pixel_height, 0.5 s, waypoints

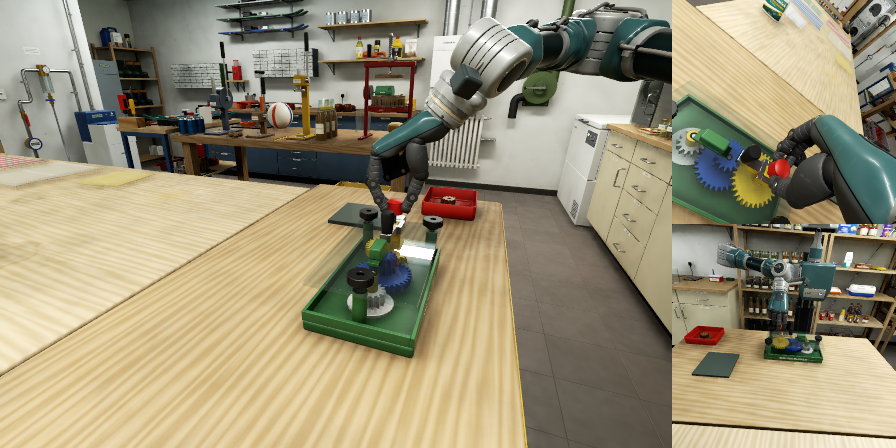R 88 168 499, 0 100 0, -93 0 38, 15, tips 15 30 124, 24 60 125, 5 60 125, -10 43 56, -22 42 51. Base. Camera 290, 0 37 93, 100 1 0

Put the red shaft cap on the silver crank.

R393210110500500500485t501515495i498493497m500491496r500500500l500500500 B500500500
